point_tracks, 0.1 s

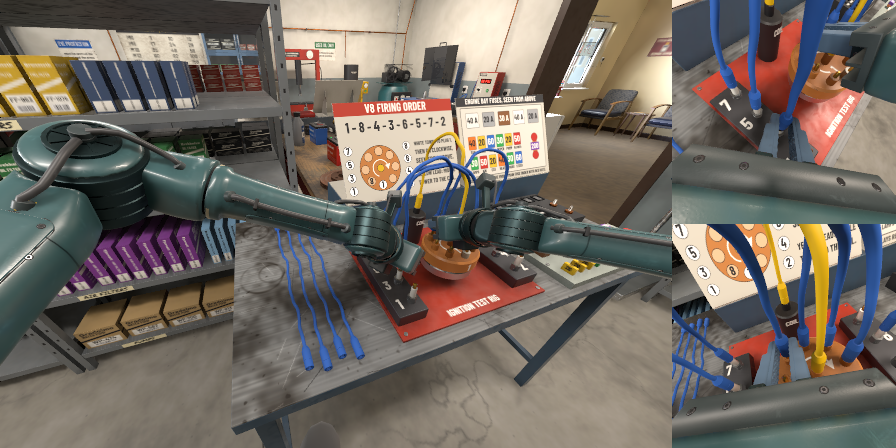R 241 -1 559, -13 -5 99, 99 -8 13, 14. L 140 73 507, 46 30 84, 76 36 -54, 14. Base. Camera 1342, 0 -83 -55
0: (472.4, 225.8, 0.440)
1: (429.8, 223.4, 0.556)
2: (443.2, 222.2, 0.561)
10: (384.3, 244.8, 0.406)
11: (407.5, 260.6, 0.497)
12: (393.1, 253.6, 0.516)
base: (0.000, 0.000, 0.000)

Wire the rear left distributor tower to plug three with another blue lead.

0: (471.0, 228.8, 0.444)
1: (431.7, 225.5, 0.562)
2: (439.6, 224.8, 0.564)
10: (384.0, 248.3, 0.410)
11: (404.1, 261.9, 0.505)
12: (395.7, 257.8, 0.516)
